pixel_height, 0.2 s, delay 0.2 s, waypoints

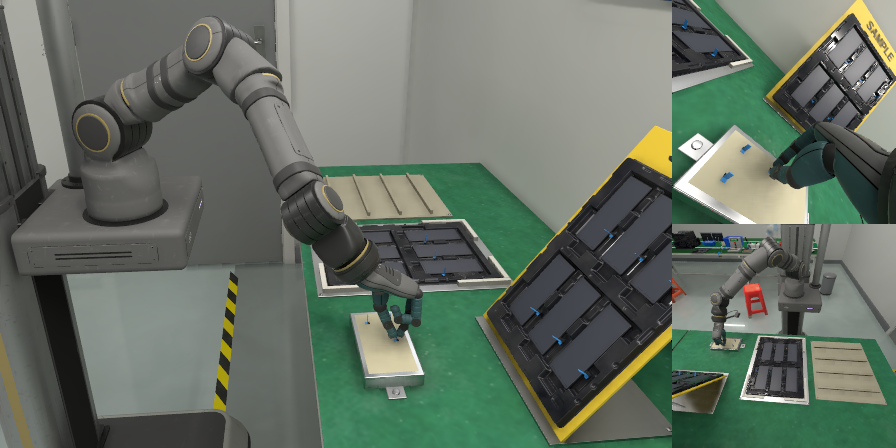R 90 464 654, 5 100 0, 100 -5 -4, 0, tips 12 34 104, 14 44 105, 5 37 60. Base. Camera 497, 0 42 91, 100 -1 0

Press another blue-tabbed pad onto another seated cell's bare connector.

R396326039500500500500t500502499i500498499m500500500 B500500500
